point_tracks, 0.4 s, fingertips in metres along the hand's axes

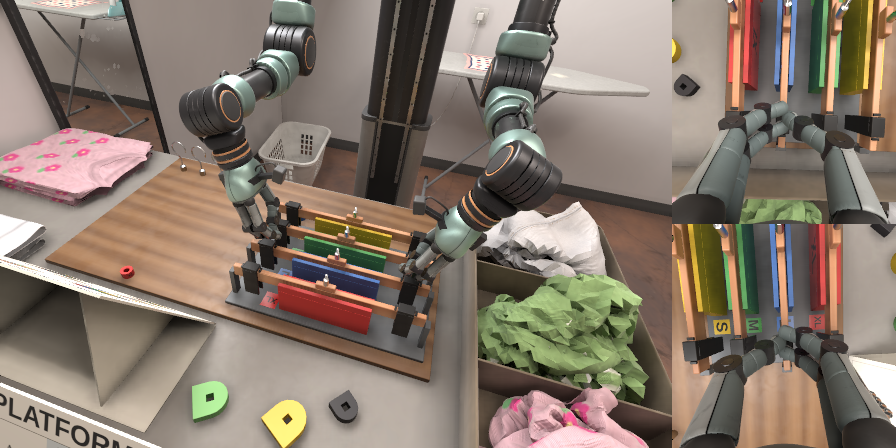R -121 14 659, 28 79 54, -29 61 -74, 0, tips 0 -6 144, 12 2 146, -12 0 144. L 131 76 611, -46 59 66, 29 -60 74, 0, tips 0 6 144, 12 -4 146, -12 -1 145. Base. Camera 1397, 6 -76 -64
0: (243.1, 175.1, 0.595)
1: (272.5, 227.3, 0.667)
2: (268.0, 233.9, 0.652)
3 thumb: (0.000, -0.006, 0.144)
4 index: (0.012, 0.002, 0.146)
5 middle: (-0.012, 0.000, 0.144)
10: (458.2, 226.4, 0.532)
11: (411.1, 262.7, 0.619)
12: (409.6, 270.7, 0.604)
13 thumb: (0.000, 0.006, 0.144)
14 index: (0.012, -0.004, 0.146)
15 middle: (-0.012, -0.001, 0.145)
base: (0.000, 0.000, 0.000)

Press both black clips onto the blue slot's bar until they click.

0: (243.9, 182.1, 0.604)
1: (272.7, 233.0, 0.676)
2: (268.2, 239.6, 0.661)
3 thumb: (0.000, -0.007, 0.144)
4 index: (0.012, 0.003, 0.146)
5 middle: (-0.012, 0.004, 0.146)
10: (455.3, 233.4, 0.541)
11: (409.4, 268.3, 0.628)
12: (407.8, 276.3, 0.613)
13 thumb: (0.000, 0.004, 0.143)
14 index: (0.012, 0.000, 0.145)
15 middle: (-0.012, -0.003, 0.145)
